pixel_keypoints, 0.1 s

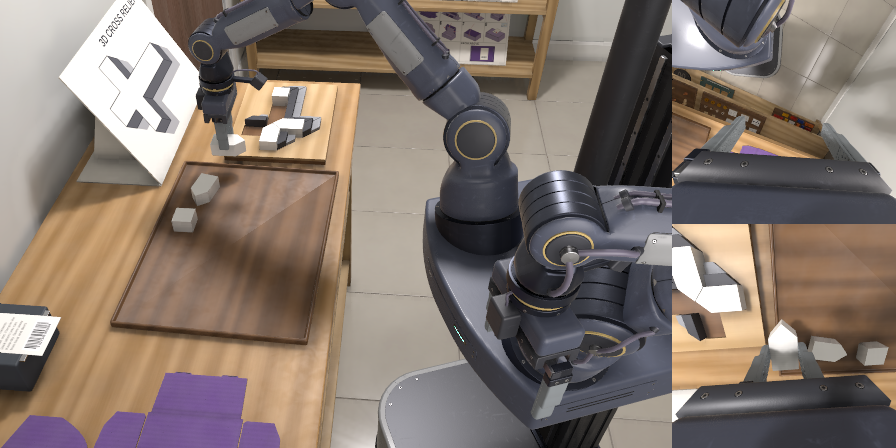R -234 -184 1403, 1 73 69, -7 69 -72, 38. L 206 157 749, 1 72 69, 26 66 -70, 110. Base. Camera 930, -1 -72 -69

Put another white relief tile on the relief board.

R395275530404337526399356531 B500500500
